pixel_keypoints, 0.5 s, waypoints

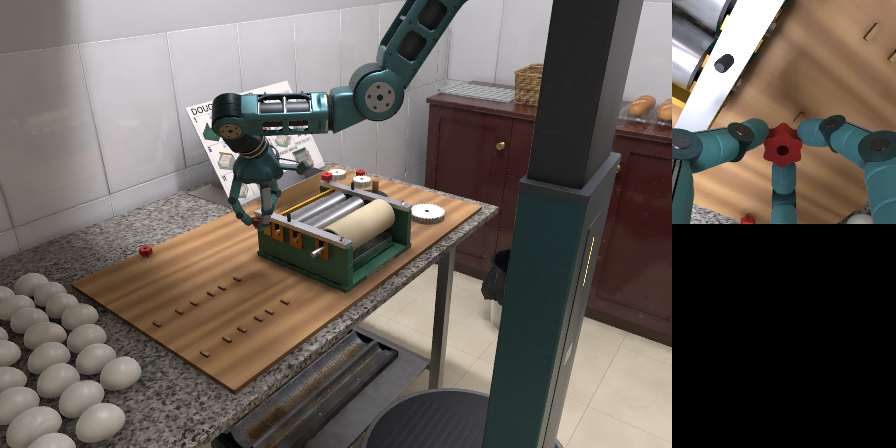R -160 -9 1145, -5 90 44, -56 34 -76, 24, tips 0 -21 152, 17 10 152, -17 10 152. Base. Camera 644, -1 -90 -44

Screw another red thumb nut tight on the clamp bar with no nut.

R445406476446486474447495480t500513494i488488493m512489492 B500500500
